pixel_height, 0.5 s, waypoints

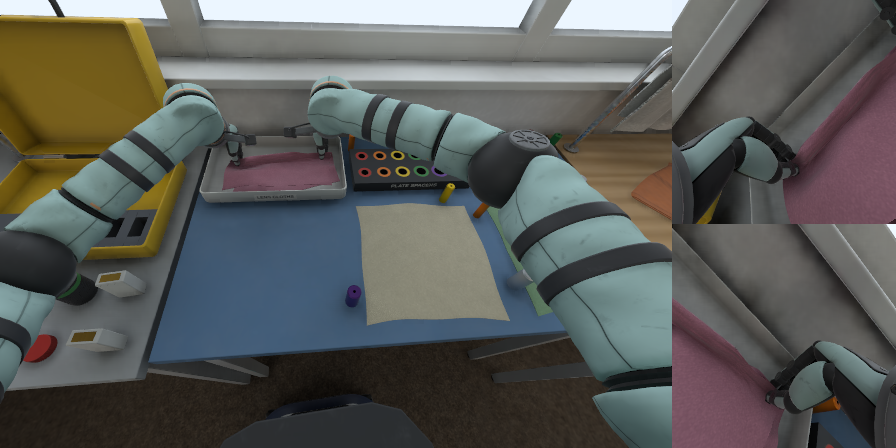R -17 421 505, 0 100 0, -7 0 100, 1, tips 13 25 105, 18 38 104, 3 39 105. L -217 422 468, 0 100 0, 14 0 -99, 0, tips 12 -31 105, 18 -42 105, 4 -41 106. Base. Head -8 38. Camera 443, 4 83 56, 100 -4 0

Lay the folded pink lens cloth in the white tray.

R321147025500500500520t499498500i500517501m501516500 L237155024500500500522t501509499i499486500m500485500 B500500500 E499500
